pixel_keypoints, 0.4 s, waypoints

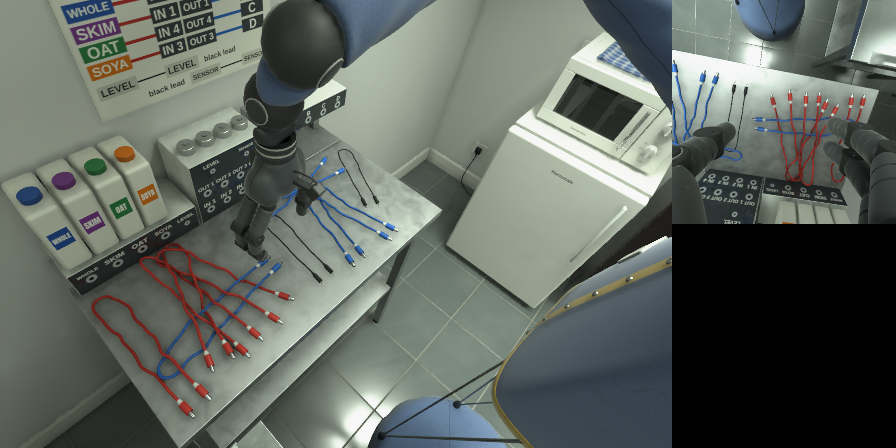R -104 6 696, -10 63 77, -60 58 -55, 102, tips 0 -67 177, 15 58 178, -15 58 178. Base. Camera 898, 10 -63 -77

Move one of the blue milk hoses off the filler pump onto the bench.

R432426596448471572420515597t500514499i500481488m500481488
